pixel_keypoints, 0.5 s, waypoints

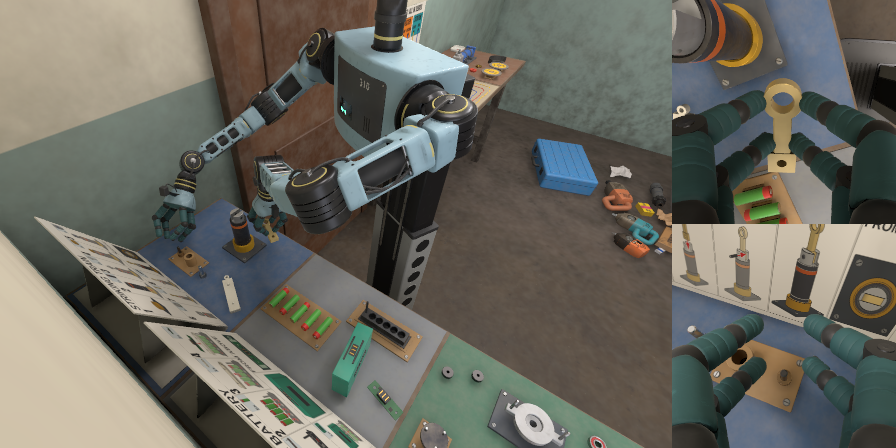R -480 32 987, -22 97 -13, -96 -20 19, 28, tips 19 -22 131, 19 22 131, -19 23 131, -19 -22 131. L -198 6 996, -17 63 76, 85 -30 44, 21, tips 18 17 130, 19 -19 131, -19 -13 131, -19 11 131. Base. Camera 1675, 2 -72 -69

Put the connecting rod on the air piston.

R347456500343517499327511501t500500500i500501500m500500500r500499500 L425442444412461453405467455t500485494i500525489m500524487r500477487 B500500500
